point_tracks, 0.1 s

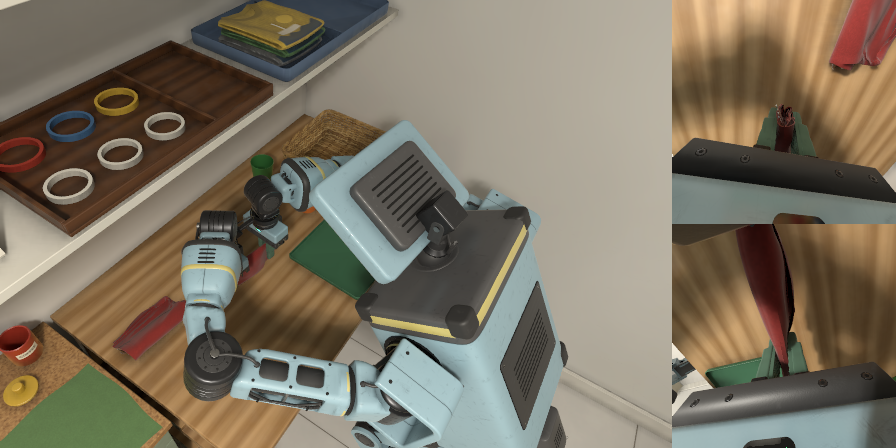R -182 73 1207, -6 68 73, -79 -48 38, 12. L -265 145 1134, -6 67 74, -79 -48 37, 18. Base. Camera 1867, 7 -67 -74
0: (264.1, 219.8, 1.119)
1: (270.8, 253.7, 1.201)
2: (262.1, 247.6, 1.213)
10: (222.8, 251.1, 1.045)
11: (223.2, 277.3, 1.141)
12: (233.9, 285.3, 1.127)
base: (0.000, 0.000, 0.000)

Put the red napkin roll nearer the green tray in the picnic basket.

0: (264.3, 212.8, 1.103)
1: (270.7, 247.6, 1.185)
2: (262.5, 241.8, 1.197)
10: (222.5, 244.0, 1.031)
11: (222.9, 271.6, 1.126)
12: (233.2, 279.4, 1.112)
